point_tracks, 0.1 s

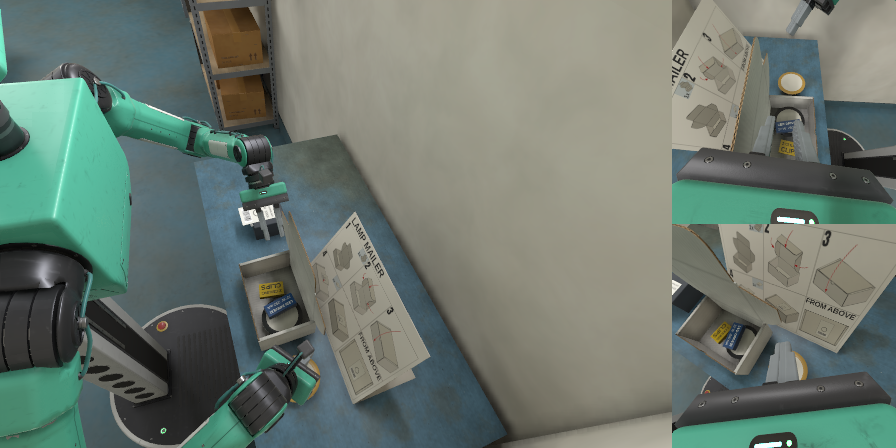R -64 289 775, 30 -1 95, 84 48 -26, 0. L -155 24 887, 22 96 17, -96 24 -14, 26. Base. Camera 1039, 8 -59 -81
0: (281.6, 378.3, 0.660)
1: (302.0, 352.0, 0.778)
2: (309.5, 357.2, 0.772)
10: (261.2, 185.8, 0.867)
11: (264.2, 234.8, 0.884)
12: (282.1, 230.4, 0.891)
base: (0.000, 0.000, 0.000)

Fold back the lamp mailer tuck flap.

0: (281.5, 378.1, 0.660)
1: (301.9, 351.9, 0.778)
2: (309.4, 357.1, 0.772)
10: (272.0, 173.7, 0.863)
11: (274.9, 223.5, 0.856)
12: (293.3, 219.0, 0.866)
